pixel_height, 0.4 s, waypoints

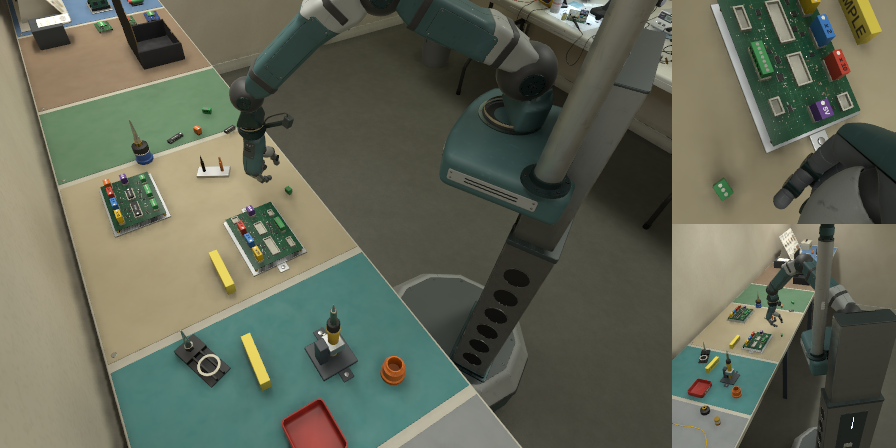R -159 772 871, 32 80 51, -43 60 -67, 16, tips 15 25 124, 15 68 125, 7 44 75. Base. Camera 849, 1 75 66, 100 -1 0

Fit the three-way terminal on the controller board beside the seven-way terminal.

R279177056502502554499t500500500i500500500m500500500 B500500500
